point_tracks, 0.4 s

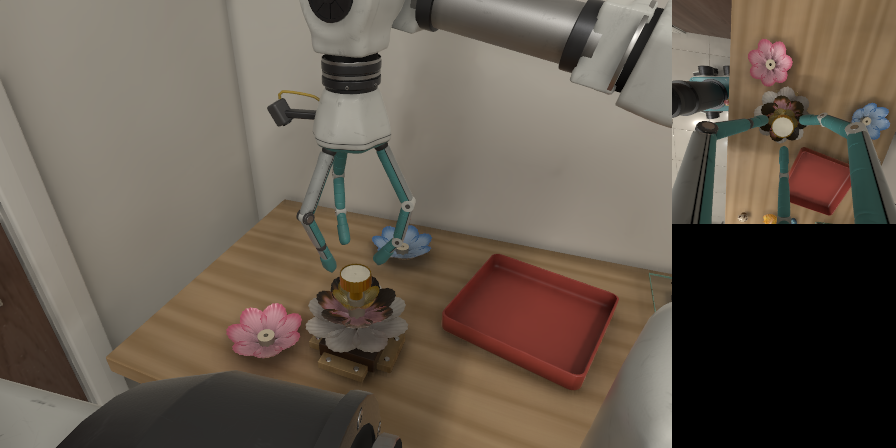R 19 33 576, 2 86 52, 73 -37 58, 55, tips 0 -34 200, 29 17 200, -29 17 200. Camera 487, -4 -85 -52
0: (350.5, 160.6, 0.514)
1: (328.4, 262.5, 0.555)
2: (371.2, 238.3, 0.598)
3: (0.000, -0.034, 0.200)
4: (0.029, 0.017, 0.200)
5: (-0.029, 0.017, 0.200)

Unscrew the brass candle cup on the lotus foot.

0: (347.9, 166.3, 0.517)
1: (320.6, 255.0, 0.581)
2: (380.9, 253.6, 0.578)
